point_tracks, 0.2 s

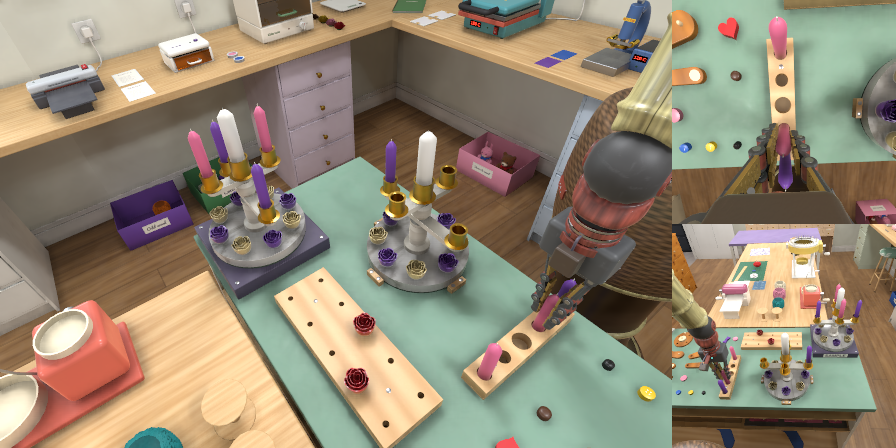R 343 135 626, 7 72 70, -57 -54 61, 18. Camera 639, -7 -71 -70
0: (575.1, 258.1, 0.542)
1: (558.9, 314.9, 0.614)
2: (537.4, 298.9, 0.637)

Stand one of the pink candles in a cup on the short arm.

0: (575.7, 256.3, 0.539)
1: (557.1, 311.8, 0.613)
2: (540.0, 299.1, 0.632)
